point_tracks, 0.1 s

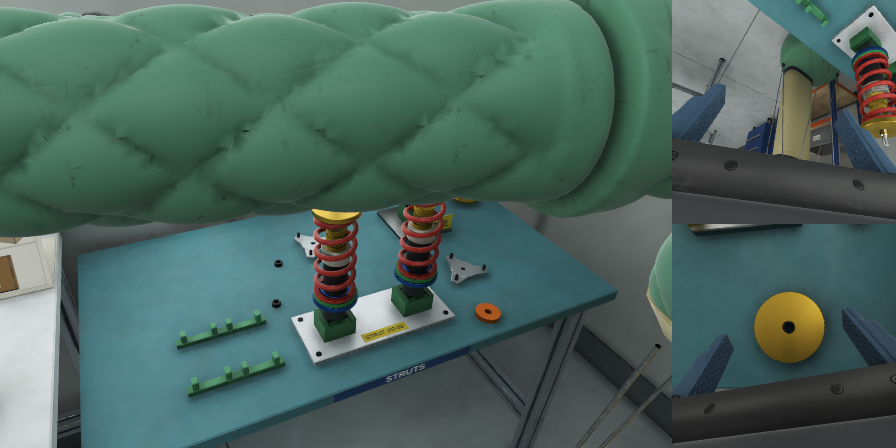R 391 -134 1431, -44 86 25, -55 -47 69, 110. L -252 -57 728, 36 91 20, 67 -40 63, 110. Camera 744, 2 -83 -55
0: (491.4, 139.1, 1.401)
1: (487.0, 186.1, 1.386)
2: (454.1, 167.8, 1.476)
10: (127.2, 105.8, 0.703)
11: (200.5, 169.1, 0.768)
12: (122.2, 200.5, 0.687)

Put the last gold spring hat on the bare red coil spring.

0: (490.6, 140.6, 1.404)
1: (486.3, 187.6, 1.389)
2: (453.4, 169.2, 1.479)
10: (127.0, 106.3, 0.703)
11: (200.3, 169.7, 0.768)
12: (122.0, 201.1, 0.687)
